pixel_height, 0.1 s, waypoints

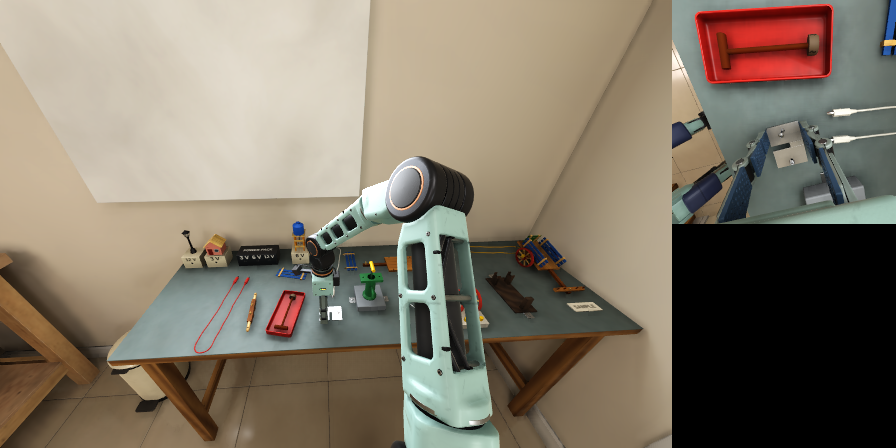R -41 642 502, 0 100 0, -5 0 100, 53. Base. Camera 666, 0 51 86, 100 0 0

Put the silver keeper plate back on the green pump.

R323302056501499500491 B500500500
